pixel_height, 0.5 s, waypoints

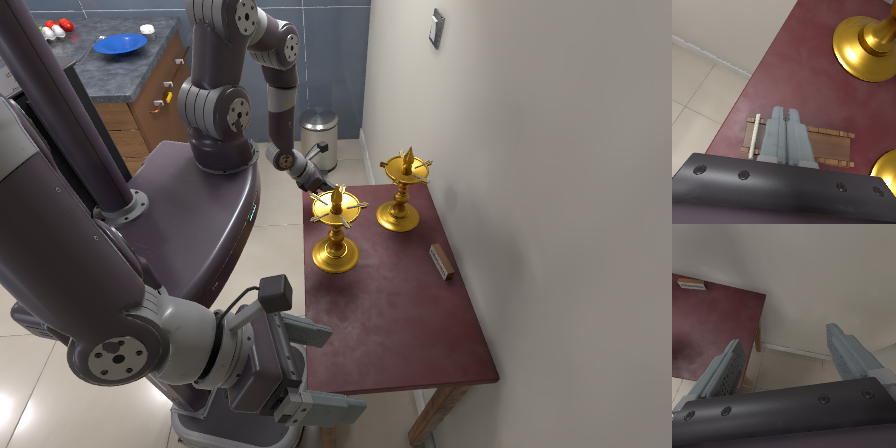R 0 415 151, 77 63 10, 34 -28 -90, 94. L -7 742 818, 60 76 25, 38 1 -93, 5. Base. Camera 795, 1 74 67, 100 -1 0

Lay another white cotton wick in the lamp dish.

R332369381500500500500 L367148225497550513495 B500500500
